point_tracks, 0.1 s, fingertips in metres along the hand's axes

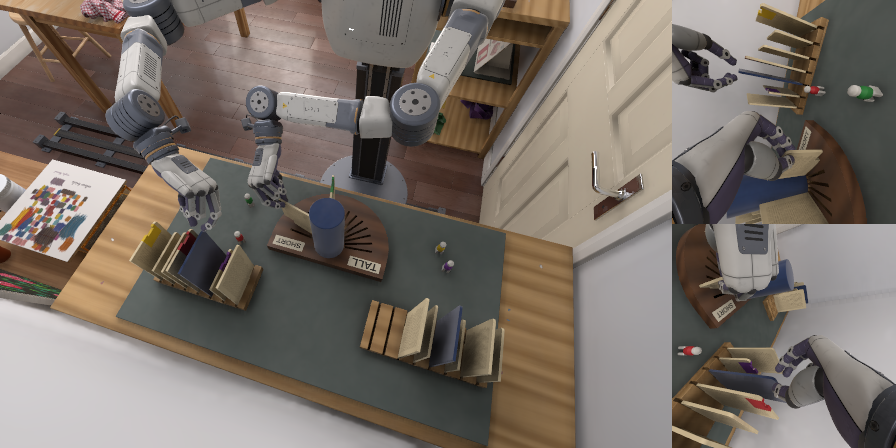R -277 -5 668, -11 90 42, 96 20 -18, 16, tips 15 32 125, 23 62 126, 7 62 125, -10 40 67, -21 39 60. L -134 -57 801, 47 70 54, 59 -70 41, 0, tips 16 -38 124, 24 -53 126, 7 -53 125, -10 -43 56, -22 -42 51. Base. Camera 1678, -1 -45 -89
0: (194.6, 163.2, 0.617)
1: (191.3, 219.0, 0.671)
2: (206.8, 222.5, 0.664)
3 thumb: (0.015, 0.032, 0.125)
4 index: (0.023, 0.062, 0.126)
5 middle: (0.007, 0.062, 0.125)
6 ring: (-0.010, 0.040, 0.067)
7 little: (-0.021, 0.039, 0.060)
10: (250.3, 160.3, 0.736)
11: (282.7, 197.0, 0.805)
12: (277.4, 202.5, 0.797)
13 thumb: (0.016, -0.038, 0.124)
14 index: (0.024, -0.053, 0.126)
15 middle: (0.007, -0.053, 0.125)
16 ring: (-0.010, -0.043, 0.056)
17 little: (-0.022, -0.042, 0.051)
base: (0.000, 0.000, 0.000)

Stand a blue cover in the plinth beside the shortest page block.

0: (194.5, 163.1, 0.617)
1: (191.2, 218.9, 0.671)
2: (206.7, 222.4, 0.665)
5 middle: (0.006, 0.063, 0.125)
10: (254.4, 161.4, 0.726)
11: (284.3, 197.9, 0.803)
12: (279.0, 203.4, 0.795)
13 thumb: (0.018, -0.056, 0.117)
14 index: (0.022, -0.044, 0.122)
15 middle: (0.006, -0.045, 0.121)
16 ring: (-0.010, -0.042, 0.056)
17 little: (-0.021, -0.041, 0.051)
